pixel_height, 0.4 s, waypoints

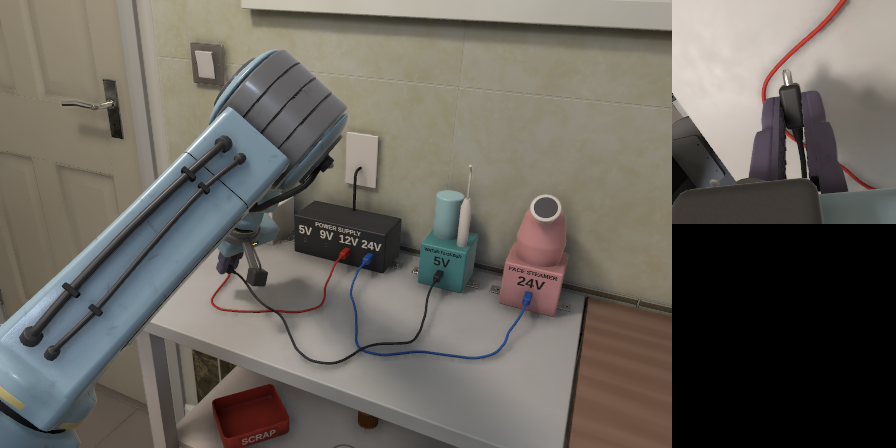R -181 452 809, -33 89 32, 71 1 71, 11. Base. Camera 522, 1 42 91, 100 -2 0

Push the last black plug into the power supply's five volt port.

R262251071500557499489 B500500500
